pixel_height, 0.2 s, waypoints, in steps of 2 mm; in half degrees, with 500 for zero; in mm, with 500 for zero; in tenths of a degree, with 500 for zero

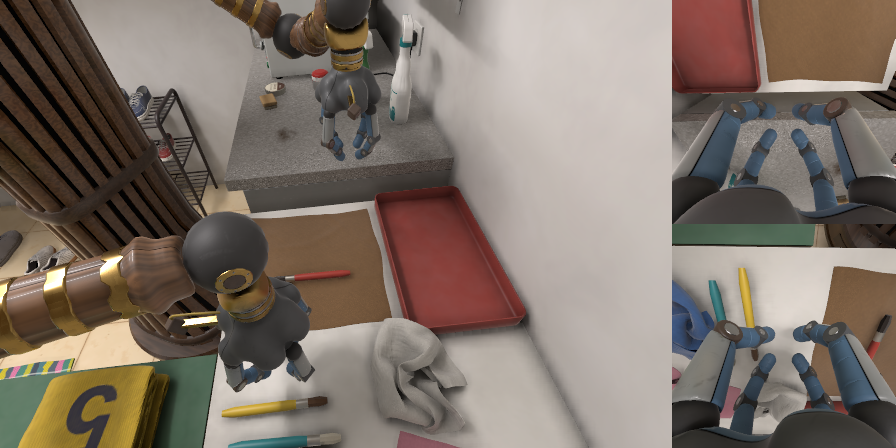R -123 526 192, 0 100 0, 63 0 78, 43, tips 0 -32 179, 31 0 179, 0 31 179, -31 0 179. L 9 409 614, 0 100 0, -65 0 -76, 39, tips 0 30 179, 29 0 179, 0 -29 178, -30 0 179. Base. Camera 1419, -4 74 68, 100 5 0

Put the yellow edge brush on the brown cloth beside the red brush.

R274367446500500500501t500501500i500500500m500500501r500500501 L348146505500500500499t500500499i500500500m500500500r500500500 B500500500
